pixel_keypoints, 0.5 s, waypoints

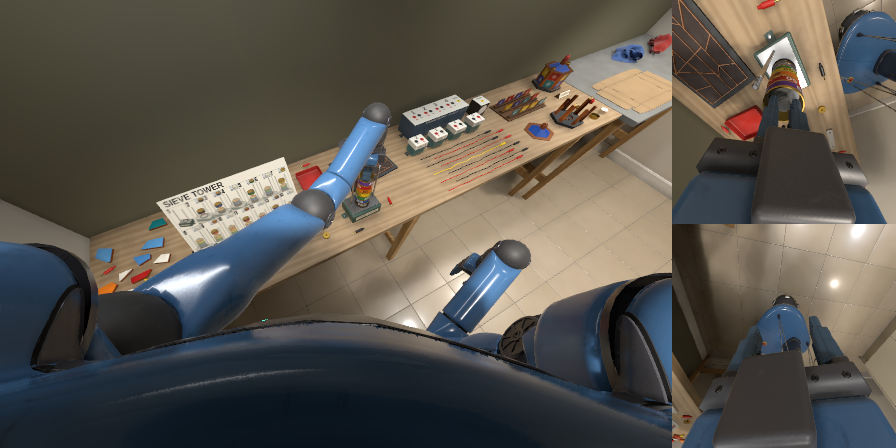R 429 184 745, 0 49 87, 73 60 -33, 69. L 110 -177 799, 0 49 87, -19 86 -48, 18. Base. Camera 840, 0 -48 -87

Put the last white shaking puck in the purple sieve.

R648564499 L534390512529431516529425506 B500501500
